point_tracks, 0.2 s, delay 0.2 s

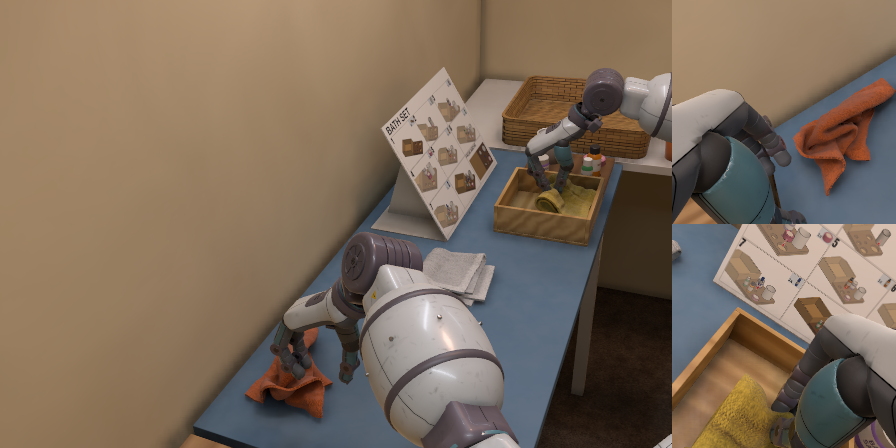R 493 -87 1682, 16 87 46, -89 -8 46, 3, tips 17 38 154, 26 61 154, 5 62 155. L -19 221 1120, 8 86 50, 91 13 -38, 52, tips 21 -22 153, 30 -94 155, 6 -94 155. Camera 1693, -8 -86 -50
0: (546.3, 137.5, 1.627)
1: (552.7, 185.7, 1.677)
2: (542.4, 185.2, 1.688)
3: (0.017, 0.038, 0.154)
4: (0.026, 0.061, 0.154)
5: (0.005, 0.062, 0.155)
10: (315.1, 303.1, 1.060)
11: (343.9, 370.7, 1.106)
12: (301.9, 361.0, 1.133)
13: (0.021, -0.022, 0.153)
14: (0.030, -0.094, 0.155)
15: (0.006, -0.094, 0.155)

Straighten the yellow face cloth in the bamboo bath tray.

0: (554.1, 126.2, 1.606)
1: (559.8, 175.4, 1.657)
2: (550.8, 175.0, 1.666)
3: (0.024, 0.066, 0.145)
4: (0.029, 0.046, 0.148)
5: (0.006, 0.053, 0.150)
10: (315.2, 303.2, 1.060)
11: (344.0, 370.8, 1.106)
12: (301.9, 361.1, 1.133)
15: (0.006, -0.094, 0.154)
